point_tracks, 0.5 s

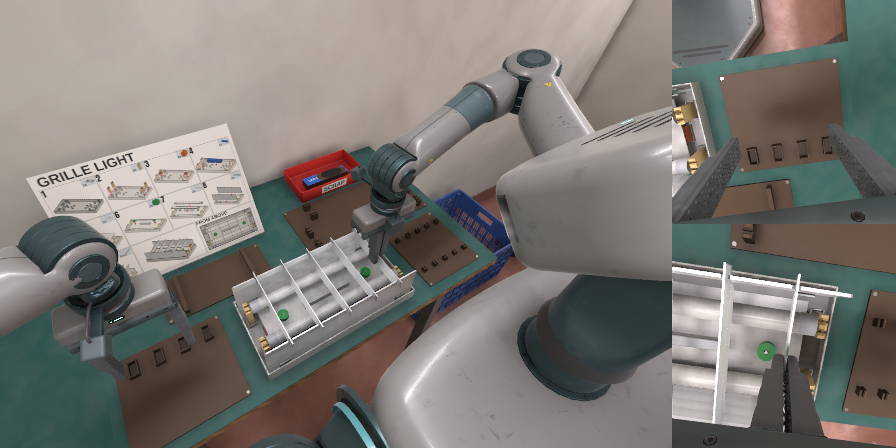R 93 75 811, -4 68 73, 85 -37 38, 3. L -298 210 567, -3 68 73, -85 37 -38, 100. Base. Camera 734, 3 -68 -73
0: (381.5, 220.0, 0.723)
1: (370.7, 257.1, 0.807)
2: (378.5, 253.2, 0.816)
10: (122.5, 315.6, 0.479)
11: (113.6, 370.4, 0.545)
12: (190.0, 333.0, 0.590)
base: (0.000, 0.000, 0.000)

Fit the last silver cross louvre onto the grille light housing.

0: (382.4, 216.3, 0.715)
1: (368.1, 255.8, 0.795)
2: (382.6, 248.6, 0.811)
10: (122.6, 315.5, 0.479)
11: (113.6, 370.4, 0.545)
12: (190.0, 332.9, 0.590)
